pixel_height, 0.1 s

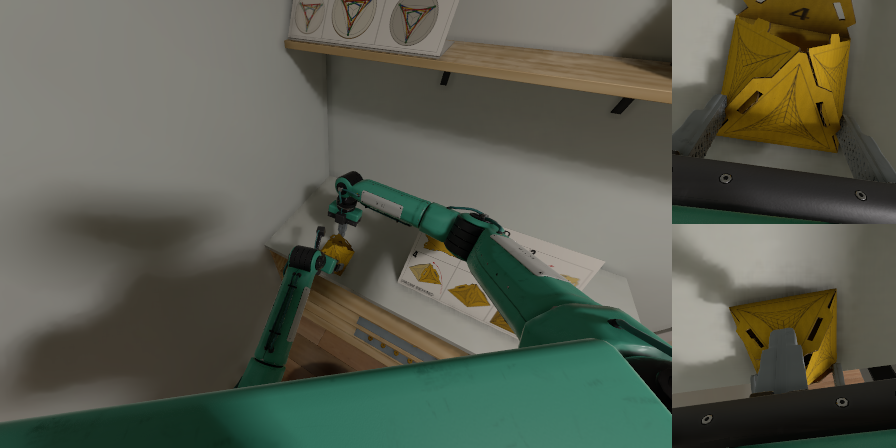R 21 658 524, -10 98 -18, 88 0 -48, 0. L -27 701 436, 27 82 50, 88 0 -48, 95. Base. Head -7 49. Camera 736, 0 75 66, 100 0 0

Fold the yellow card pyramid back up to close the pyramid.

R338238068499500500501 L328259033500500500491 B500500500 E501500
